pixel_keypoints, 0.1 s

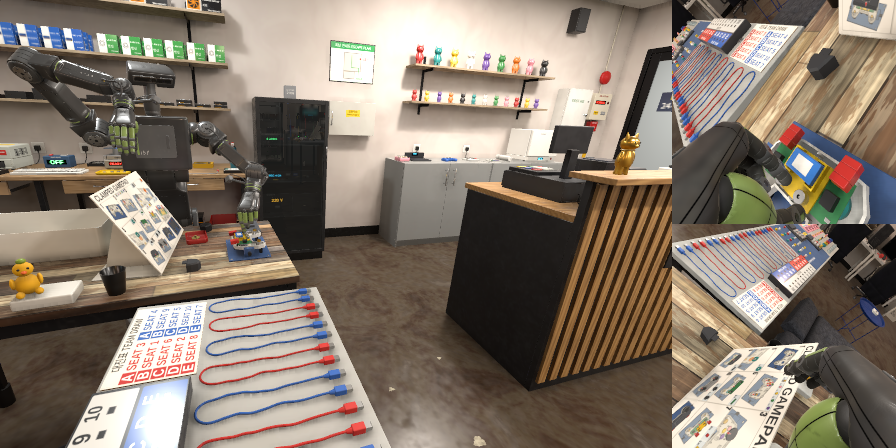R -715 -264 1106, -4 95 32, 41 31 -86, 96, tips 15 -12 123, 21 106 124, 4 106 125, -13 107 122, -28 104 102. L -349 13 1219, -3 94 33, 5 -33 94, 10, tips 15 -29 125, 15 -64 126, 6 -44 74, -10 -40 66, -22 -39 59. Base. Camera 1244, 4 -95 -32

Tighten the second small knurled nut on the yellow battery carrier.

R292333500300385500295390500 L408459500411501505408507496t500499500i500500500m500500499r500500500l500501499 B500500500
